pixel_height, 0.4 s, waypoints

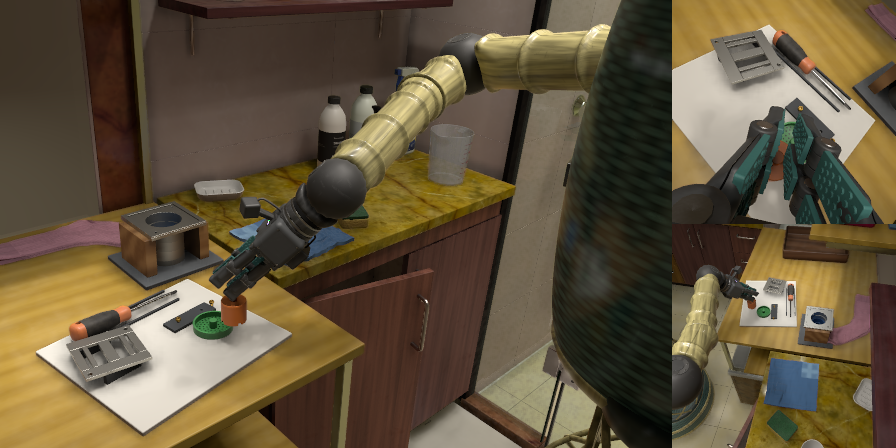R -135 510 850, -68 73 5, 8 0 100, 11. Base. Camera 635, 3 43 90, 100 -6 0

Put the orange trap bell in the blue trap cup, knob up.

R194213179500518500489 B500500500
